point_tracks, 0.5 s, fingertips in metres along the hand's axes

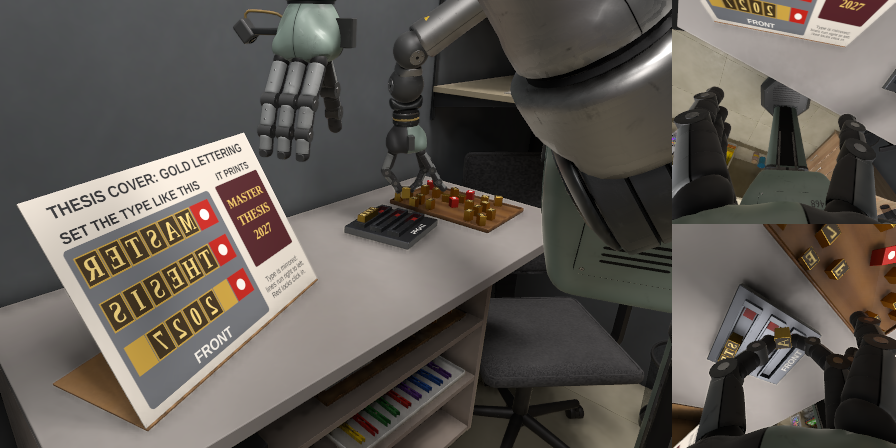R 165 -90 1187, 6 92 40, 99 -9 6, 14, tips 0 -18 144, 23 79 144, 0 14 146, -23 83 143. L -30 -114 623, -1 92 39, 38 -35 85, 126, tips 0 76 145, 23 -74 147, 0 -74 147, -23 -74 147. Base. Camera 1316, 1 -92 -39
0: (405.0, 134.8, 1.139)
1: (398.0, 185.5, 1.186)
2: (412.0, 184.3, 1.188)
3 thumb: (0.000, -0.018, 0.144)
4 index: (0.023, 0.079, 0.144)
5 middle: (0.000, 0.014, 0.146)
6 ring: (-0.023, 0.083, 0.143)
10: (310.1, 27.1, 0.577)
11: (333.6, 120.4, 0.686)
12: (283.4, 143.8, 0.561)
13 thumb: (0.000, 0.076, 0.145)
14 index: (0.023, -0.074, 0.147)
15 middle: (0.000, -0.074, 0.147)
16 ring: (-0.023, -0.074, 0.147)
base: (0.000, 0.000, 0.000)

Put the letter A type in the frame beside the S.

0: (378.8, 138.9, 1.134)
1: (375.4, 189.3, 1.182)
2: (383.2, 190.3, 1.173)
3 thumb: (0.000, -0.004, 0.139)
4 index: (0.023, 0.078, 0.145)
5 middle: (0.000, -0.008, 0.136)
6 ring: (-0.023, 0.088, 0.140)
10: (309.8, 27.3, 0.577)
11: (333.3, 120.5, 0.686)
12: (283.1, 144.0, 0.561)
